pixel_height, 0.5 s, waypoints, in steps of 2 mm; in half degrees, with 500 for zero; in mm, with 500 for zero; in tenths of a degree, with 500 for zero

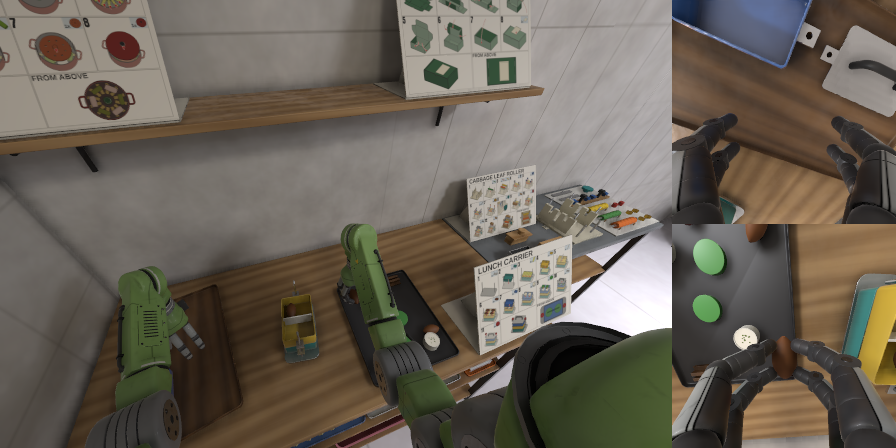R 62 702 473, 1 100 0, -97 1 -25, 14, tips 19 -15 146, 18 15 146, -18 18 147, -18 -16 147. L -449 738 352, 0 100 0, -77 0 64, 105, tips 18 61 147, 18 -60 147, -18 -61 147, -18 61 147. Base. Camera 1689, 0 65 76, 100 0 0

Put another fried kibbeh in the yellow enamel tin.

R308302495500507501486t500504498i500494498m500491497r500509497 L184336476500500500501t500500500i500500500m500501500r500500500 B500500500
